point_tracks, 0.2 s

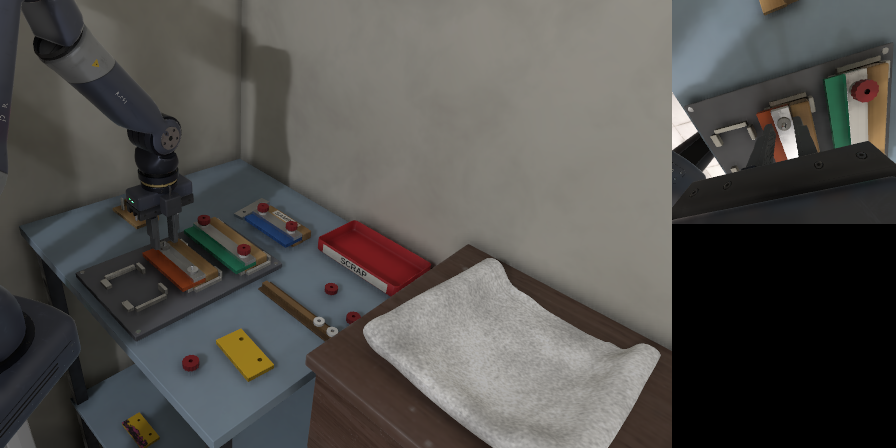R -334 29 1004, -11 84 53, 68 -33 66, 28. Camera 652, 10 -84 -53
0: (158.5, 183.8, 0.939)
1: (152.1, 242.4, 0.988)
2: (174.2, 233.7, 1.019)

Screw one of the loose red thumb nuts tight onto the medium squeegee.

0: (159.6, 183.4, 0.915)
1: (152.9, 243.5, 0.963)
2: (175.4, 234.6, 0.994)
